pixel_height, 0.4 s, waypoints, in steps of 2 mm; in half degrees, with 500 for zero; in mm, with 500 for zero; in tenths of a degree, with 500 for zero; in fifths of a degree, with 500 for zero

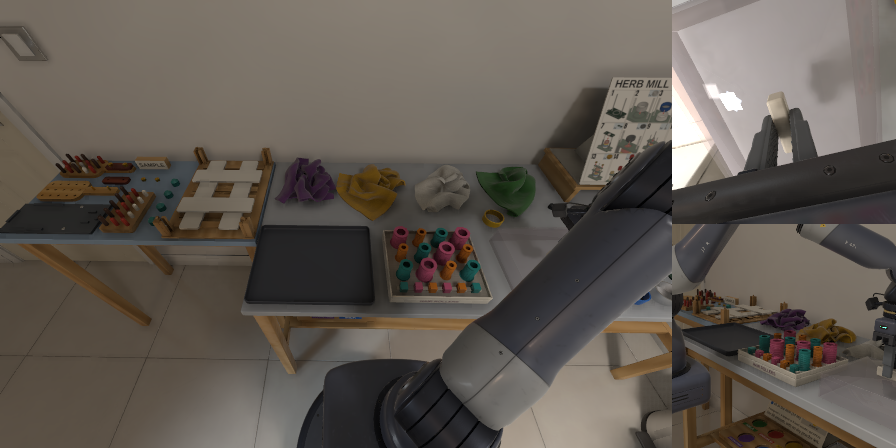R 576 591 394, -1 100 0, -2 0 100, 15. Base. Head 0 50. Camera 1472, 0 77 64, 100 0 0

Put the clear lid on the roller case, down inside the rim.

R578234478500500500491 B500500500
